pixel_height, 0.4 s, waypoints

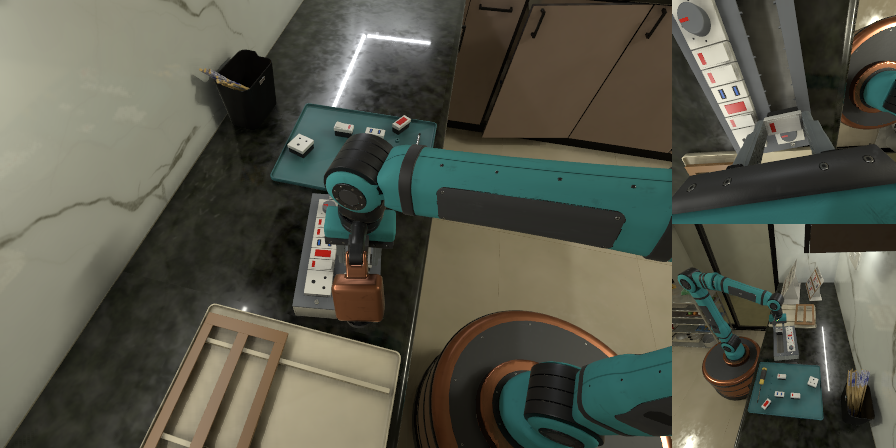R 26 589 334, 0 100 0, 99 0 -11, 49. Base. Camera 692, -2 82 57, 100 3 0

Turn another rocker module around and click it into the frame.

R358259091500500500490 B500500500
